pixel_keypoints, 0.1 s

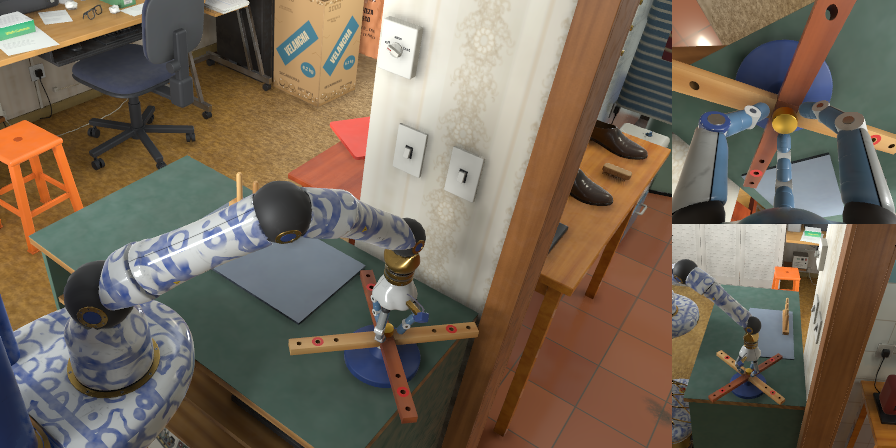R 111 222 1386, -9 78 61, -100 -6 -7, 40, tips 0 -28 147, 25 14 147, -24 14 147. Base. Camera 1114, 8 -79 -61

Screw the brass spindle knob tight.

R559592500562653500538652501t500501500i498499500m501499500
